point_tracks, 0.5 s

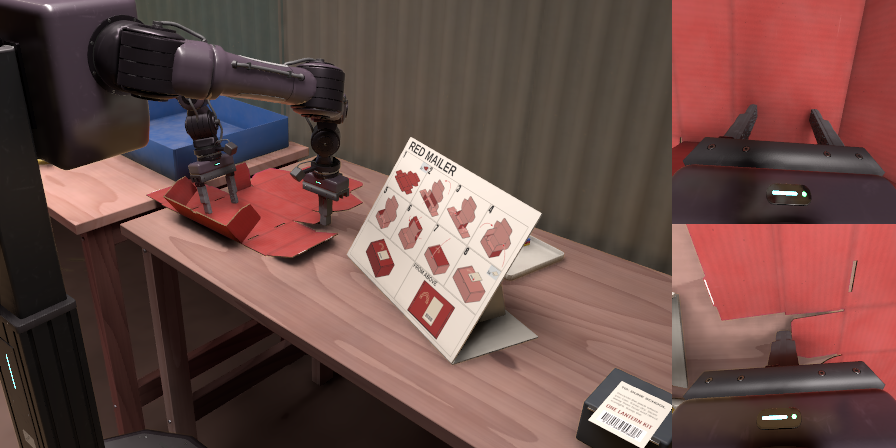R -26 -11 1578, -1 89 45, -74 -31 59, 0. L -298 -52 1672, 18 94 28, -67 33 -67, 76. Base. Camera 724, 1 -89 -45
0: (324.7, 173.3, 1.524)
1: (327.6, 219.9, 1.572)
2: (321.6, 217.5, 1.584)
10: (209.2, 158.0, 1.638)
11: (205.5, 208.6, 1.640)
12: (234.5, 197.2, 1.704)
base: (0.000, 0.000, 0.000)

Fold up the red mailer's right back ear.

0: (311.5, 152.1, 1.532)
1: (314.8, 199.2, 1.580)
2: (308.8, 196.8, 1.592)
10: (209.3, 161.8, 1.642)
11: (205.5, 212.3, 1.644)
12: (234.5, 200.8, 1.708)
base: (0.000, 0.000, -0.001)
